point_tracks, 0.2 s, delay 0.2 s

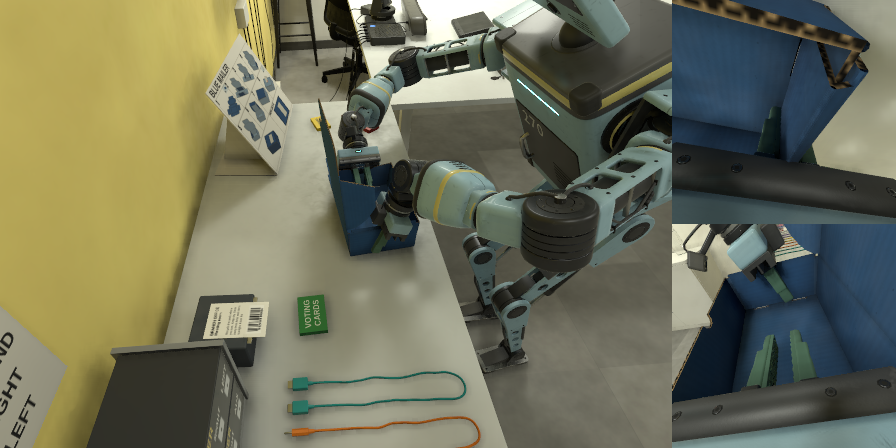R 77 -90 1039, 16 89 -43, -99 12 -11, 16. L 95 51 946, -32 72 62, 18 69 -70, 9. Base. Camera 1527, -3 -71 -70
0: (355.8, 151.6, 1.090)
1: (370.8, 188.0, 1.041)
2: (357.4, 189.6, 1.037)
10: (395.5, 207.2, 0.872)
11: (376.2, 248.8, 0.936)
12: (373.2, 239.9, 0.957)
base: (0.000, 0.000, 0.000)

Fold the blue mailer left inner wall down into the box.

0: (355.9, 157.2, 1.102)
1: (371.8, 192.5, 1.050)
2: (358.0, 194.4, 1.046)
10: (394.0, 214.6, 0.889)
11: (376.2, 257.0, 0.949)
12: (371.9, 243.7, 0.980)
